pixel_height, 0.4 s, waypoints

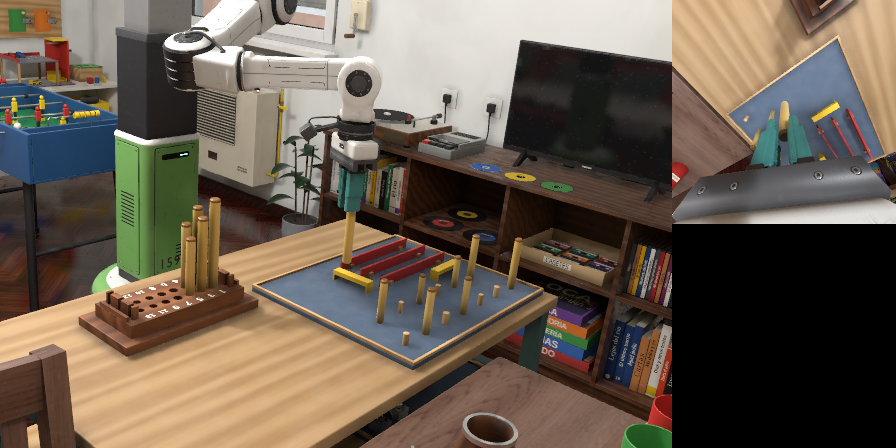R 60 419 1300, 0 100 0, -43 0 90, 16. Base. Camera 658, 3 33 94, 100 -8 0

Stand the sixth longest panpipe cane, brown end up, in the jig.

R270190265500500500485 B500500500
